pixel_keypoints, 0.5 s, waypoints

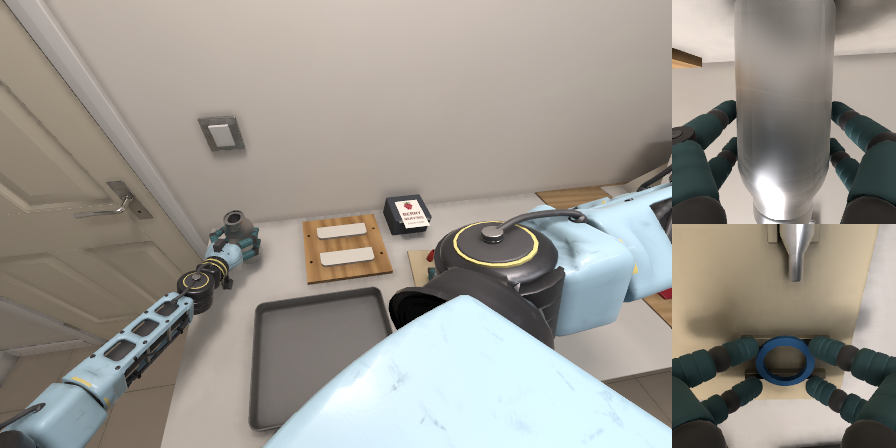R 278 205 659, 0 65 76, 1 76 -65, 34, tips 19 -25 109, 19 25 109, -19 25 110, -19 -25 110. L -269 34 694, 8 -48 87, -100 -6 6, 71, tips 18 43 131, 19 -44 131, -19 -43 131, -19 43 131. Base. Head -47 49. Camera 643, 0 -65 -76

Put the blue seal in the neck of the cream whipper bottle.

R618580503600601496603624509t500507500i500493499m500494499r500507499 L384555502392516501418518502t500484499i500525497m500525497r500474497 B500500500
